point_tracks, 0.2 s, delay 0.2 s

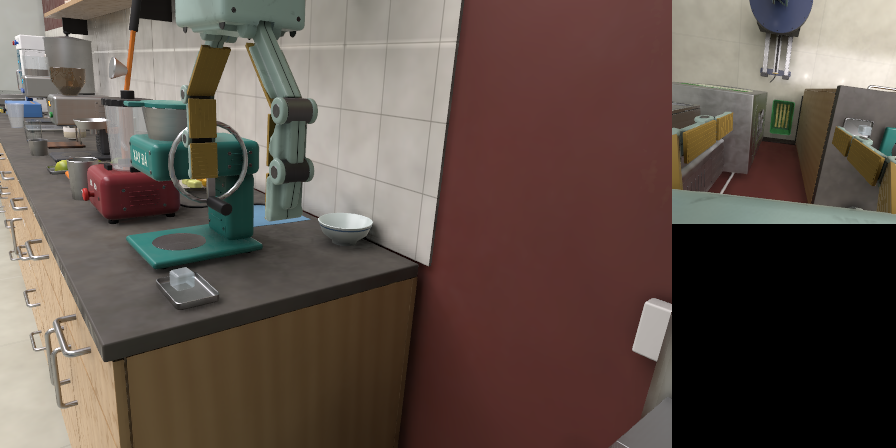R -103 -29 501, -6 95 29, -59 -27 76, 176. Camera 372, 6 -95 -29
0: (236.5, 75.4, 0.466)
1: (284.6, 219.4, 0.426)
2: (201.4, 176.8, 0.575)

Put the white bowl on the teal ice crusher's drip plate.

0: (240.9, 80.6, 0.482)
1: (279.0, 213.8, 0.460)
2: (212.1, 181.4, 0.577)
